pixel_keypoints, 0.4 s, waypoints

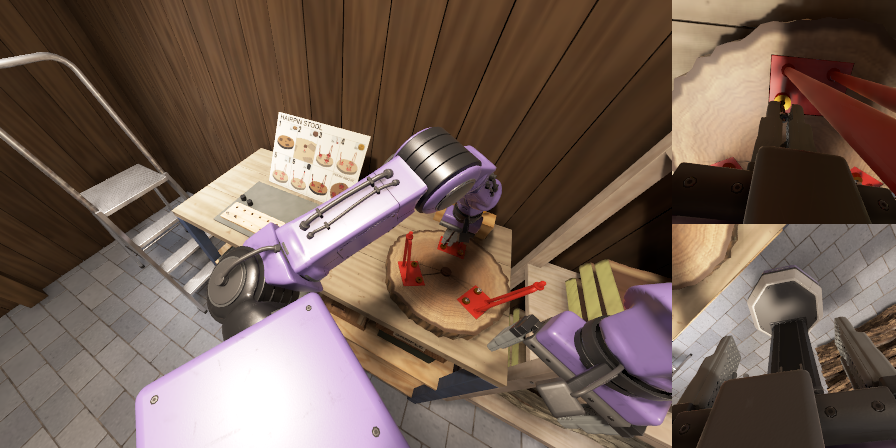R 283 220 323, 0 66 75, 53 64 -56, 94. L 360 51 719, 3 61 79, 83 42 -36, 9. Base. Head 58 49. Camera 665, 0 -66 -75

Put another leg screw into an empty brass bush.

R768699500 L624490512612527513606523508 B500500500
